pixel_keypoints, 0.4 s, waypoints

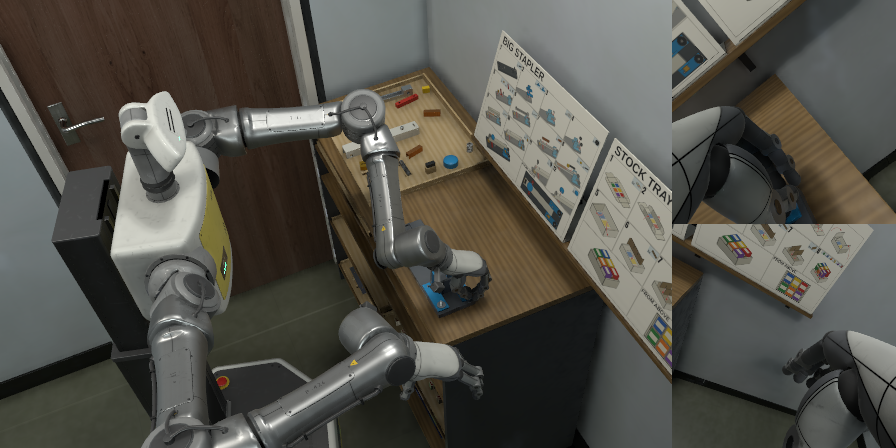R 183 289 1321, 13 68 73, 99 -15 -4, 104, tips 9 -10 133, 25 112 135, 7 113 135, -11 113 131. L 308 162 1705, 14 68 72, -94 31 -11, 1, tips 18 -46 130, 26 -60 134, 8 -66 134, -11 -44 65. Base. Camera 1428, -13 -68 -72

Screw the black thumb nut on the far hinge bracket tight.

R598682500 L631550502618606501644593504t495529505i500482502m499488501r500501506 B500500501
